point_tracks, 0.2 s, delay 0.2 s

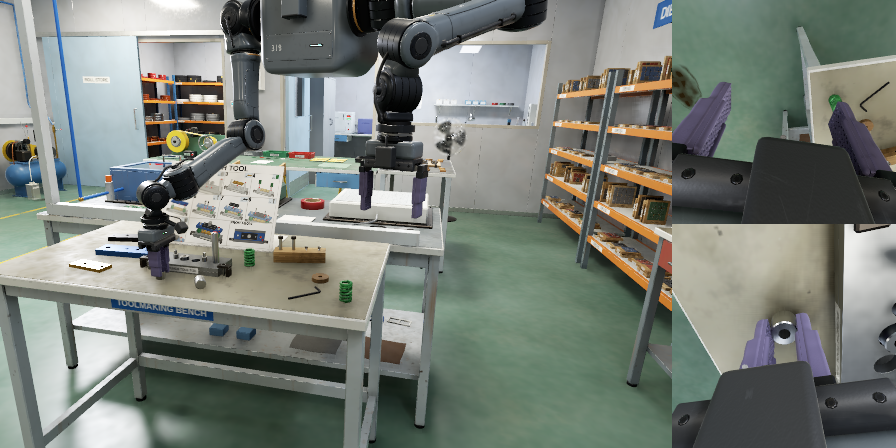R -481 126 1167, -2 97 26, 21 -25 95, 23. L 103 -32 803, -2 96 26, -85 -16 50, 94. Base. Camera 463, 2 -96 -26
0: (155.2, 226.7, 1.136)
1: (154.4, 271.8, 1.147)
2: (163.9, 266.1, 1.188)
10: (393.5, 141.2, 0.772)
11: (362.8, 201.9, 0.832)
12: (418.4, 210.2, 0.775)
base: (0.000, 0.000, 0.000)

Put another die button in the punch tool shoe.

0: (160.0, 213.4, 1.138)
1: (161.4, 257.1, 1.160)
2: (166.2, 254.8, 1.178)
